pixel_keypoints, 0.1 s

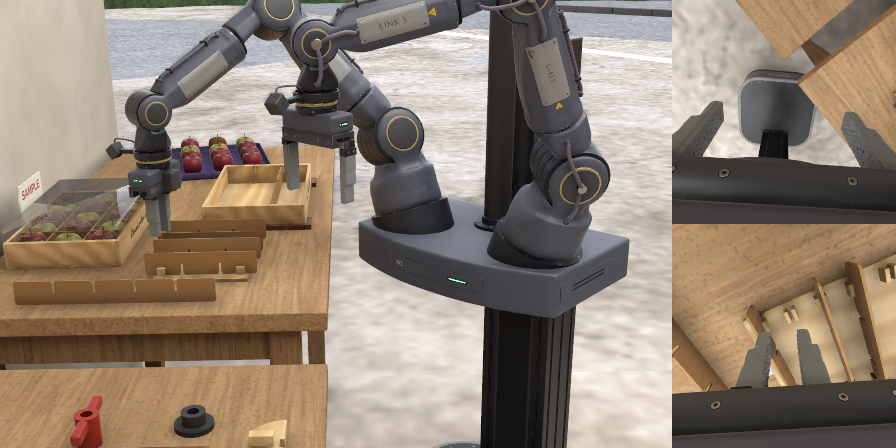R -333 7 1581, 3 95 31, 34 -30 89, 23. L -26 -56 1292, 3 95 31, -71 -20 68, 110. Base. Camera 578, -3 -95 -31

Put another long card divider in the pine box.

R300423467303524467312513469 L480330500455435500512456500 B500500500
